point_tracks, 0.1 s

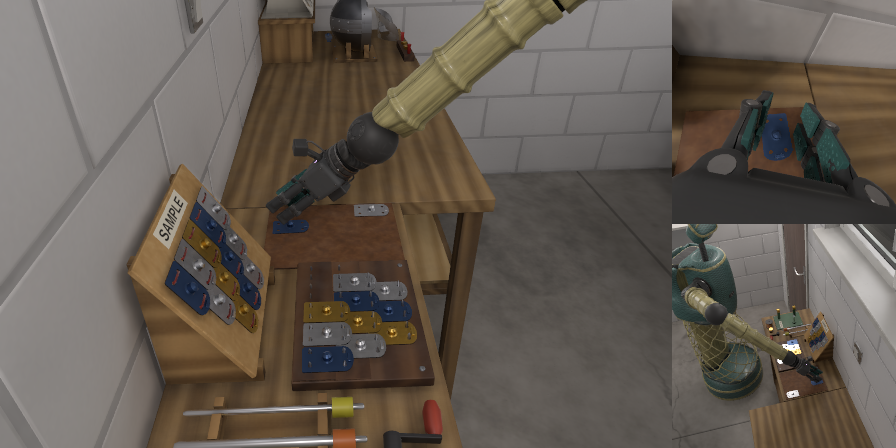R -97 -40 969, -69 44 57, 30 -54 78, 40. Base. Camera 571, -2 -82 -57
0: (327.1, 171.2, 0.900)
1: (279.2, 210.4, 0.945)
2: (290.8, 194.7, 0.992)
base: (0.000, 0.000, 0.000)

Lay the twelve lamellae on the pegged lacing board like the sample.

0: (327.6, 174.1, 0.903)
1: (279.8, 213.0, 0.949)
2: (291.4, 197.2, 0.996)
